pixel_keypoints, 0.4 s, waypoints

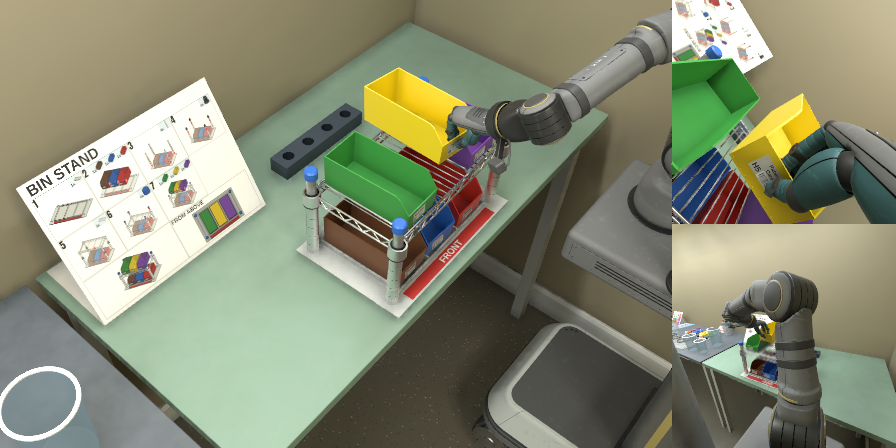R 214 -145 1287, -8 39 92, -73 -65 22, 0, tips 13 35 104, 17 43 105, 3 43 106. Base. Camera 1146, 1 -67 -74

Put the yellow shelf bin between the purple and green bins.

R639335506624390507615379506t505533480i498478487m502483488 B500500500
